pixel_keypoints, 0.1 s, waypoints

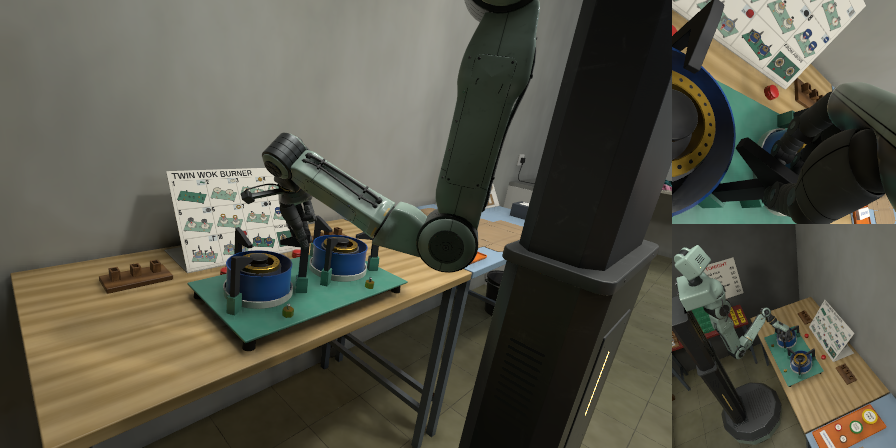R -81 39 936, 27 89 37, -20 -33 92, 6, tips 20 44 148, 32 69 149, 6 68 150, -14 52 67. Base. Camera 503, 10 -95 -30

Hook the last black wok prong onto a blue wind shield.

R451461503467530507466525499t503530487i496485494m501485493r500499500 B499500500
